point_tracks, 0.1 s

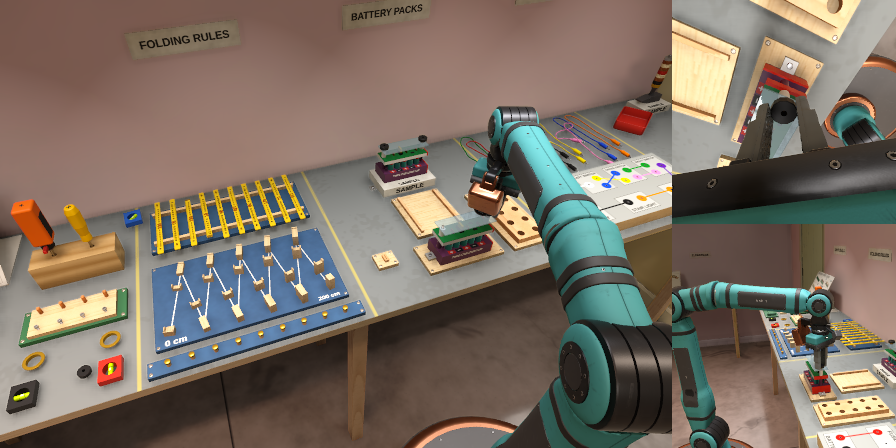R 372 -35 1048, 2 74 67, 83 36 -42, 25. Camera 809, -2 -74 -67
0: (500.0, 167.4, 0.967)
1: (479.1, 205.2, 1.057)
2: (497.4, 211.7, 1.038)

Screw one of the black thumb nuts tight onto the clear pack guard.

0: (499.9, 167.6, 0.967)
1: (483.7, 204.1, 1.060)
2: (492.9, 213.0, 1.035)
